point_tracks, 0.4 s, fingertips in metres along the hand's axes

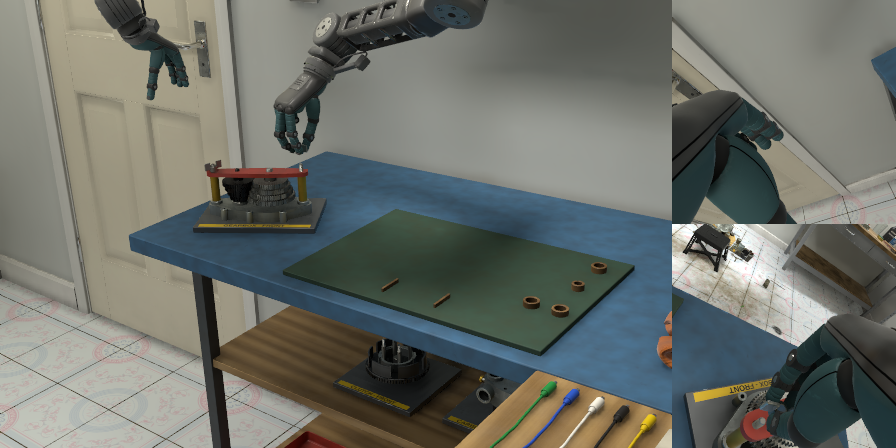R -70 -150 1745, 1 93 37, -79 23 -57, 6, tips 14 35 124, 24 54 125, 5 58 125, -10 43 56. L -369 -298 1983, 5 92 39, -46 37 -81, 96, tips 15 12 123, 21 -106 124, 4 -106 125, -13 -107 122. Base. Camera 1473, -5 -92 -38
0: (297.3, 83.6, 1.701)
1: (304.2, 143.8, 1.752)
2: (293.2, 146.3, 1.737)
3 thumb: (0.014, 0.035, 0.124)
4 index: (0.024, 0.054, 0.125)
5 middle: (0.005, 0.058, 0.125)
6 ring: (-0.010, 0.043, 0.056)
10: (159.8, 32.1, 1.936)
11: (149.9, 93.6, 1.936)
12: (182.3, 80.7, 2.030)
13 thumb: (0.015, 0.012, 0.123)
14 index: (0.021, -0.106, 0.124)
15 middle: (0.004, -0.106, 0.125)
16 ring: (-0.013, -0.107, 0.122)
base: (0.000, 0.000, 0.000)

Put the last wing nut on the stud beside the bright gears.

0: (297.3, 90.1, 1.704)
1: (303.2, 150.1, 1.755)
2: (294.8, 152.1, 1.743)
3 thumb: (0.014, 0.047, 0.120)
4 index: (0.022, 0.049, 0.123)
5 middle: (0.006, 0.051, 0.122)
10: (160.1, 32.4, 1.935)
11: (150.2, 93.9, 1.935)
12: (182.6, 81.0, 2.029)
